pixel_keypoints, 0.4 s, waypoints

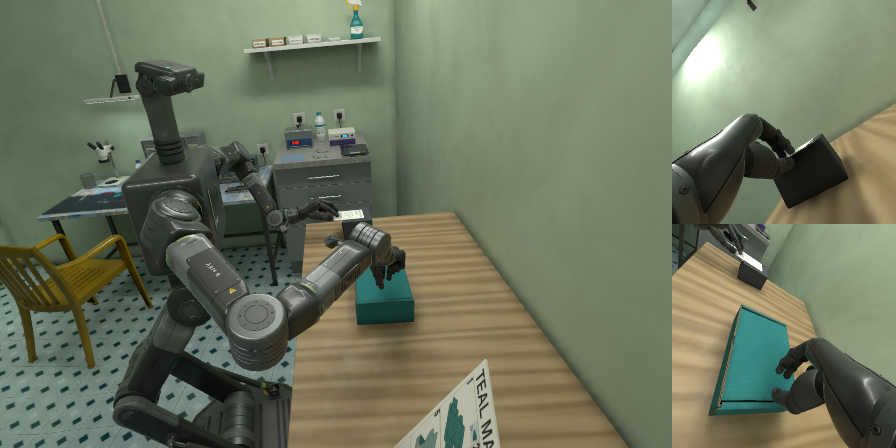R 123 144 1002, 13 84 53, 39 -53 75, 20, tips 15 29 124, 23 64 126, 6 64 126, -10 40 66, -22 39 60. L -7 -31 1480, 92 33 22, -40 84 38, 1, tips 15 -39 126, 24 -55 127, 6 -56 126, -10 -40 66, -21 -39 59. Base. Camera 1548, -8 -90 -44

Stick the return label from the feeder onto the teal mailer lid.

R543525500544589500548574500t500500500i500500500m500499500r500499500l500500499 L468469499496488499497485501t502485494i498509497m499506497r500500497l500500498 B500500500
